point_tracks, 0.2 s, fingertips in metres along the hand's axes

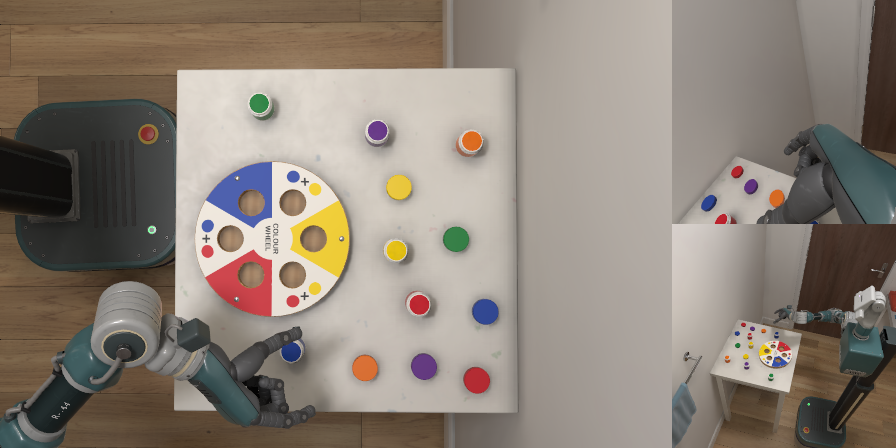R -45 187 854, 78 -11 61, 17 98 -4, 57, tips 15 -4 125, 15 92 126, 6 44 74, -10 40 66, -21 39 60. Camera 1052, -3 -3 -100
0: (211.1, 401.8, 0.780)
1: (292.8, 344.4, 0.855)
2: (303.5, 406.6, 0.852)
3 thumb: (0.015, -0.004, 0.125)
4 index: (0.015, 0.092, 0.126)
5 middle: (0.006, 0.044, 0.074)
6 ring: (-0.010, 0.040, 0.066)
7 little: (-0.021, 0.039, 0.060)

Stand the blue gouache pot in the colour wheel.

0: (195.5, 391.3, 0.792)
1: (276.5, 340.5, 0.870)
2: (285.3, 391.9, 0.867)
3 thumb: (0.015, 0.007, 0.125)
4 index: (0.015, 0.088, 0.126)
5 middle: (0.007, 0.044, 0.074)
6 ring: (-0.010, 0.040, 0.067)
